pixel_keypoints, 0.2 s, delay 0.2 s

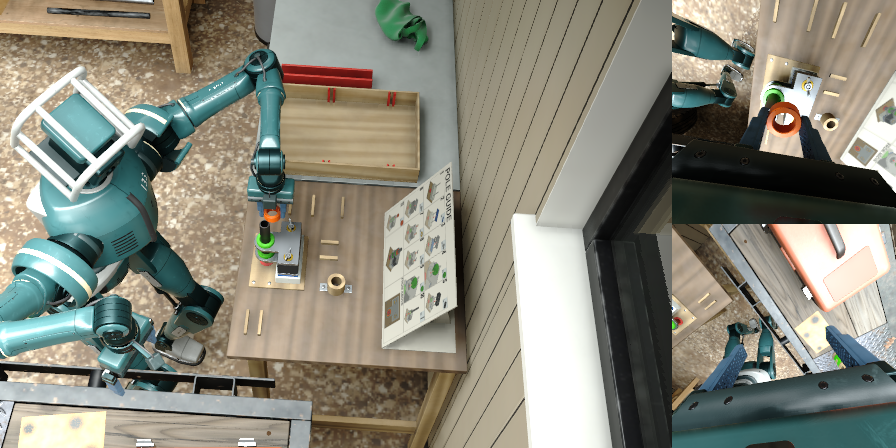R -397 276 1541, -4 54 84, -39 77 -51, 110. L -161 -30 1970, -4 54 84, 100 7 0, 42. Base. Camera 1871, 4 -54 -84

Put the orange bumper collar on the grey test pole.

R288669500 L433441500444484500424481500 B500500500
